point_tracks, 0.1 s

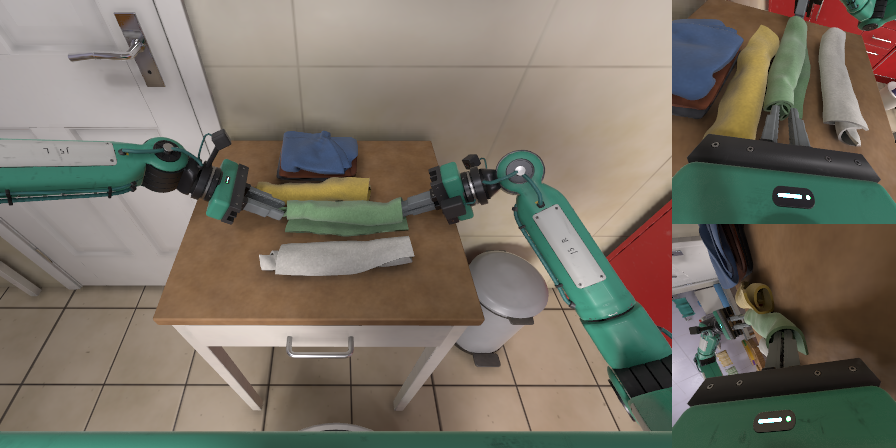R 130 -29 646, -86 27 43, 50 61 61, 2. L -115 -29 639, 83 33 45, 5 77 -64, 15. Base. Head 0 50. Camera 1306, 0 -64 -77
0: (463.8, 189.1, 0.593)
1: (398.8, 204.6, 0.639)
2: (403.1, 211.9, 0.652)
10: (214.5, 184.7, 0.584)
11: (275.3, 214.7, 0.628)
12: (276.6, 201.6, 0.650)
base: (0.000, 0.000, 0.000)
head: (0.000, 0.873)

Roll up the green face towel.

0: (463.7, 189.0, 0.593)
1: (399.0, 205.0, 0.639)
2: (402.8, 211.5, 0.652)
10: (214.5, 184.7, 0.584)
11: (275.6, 211.9, 0.632)
12: (276.3, 204.3, 0.645)
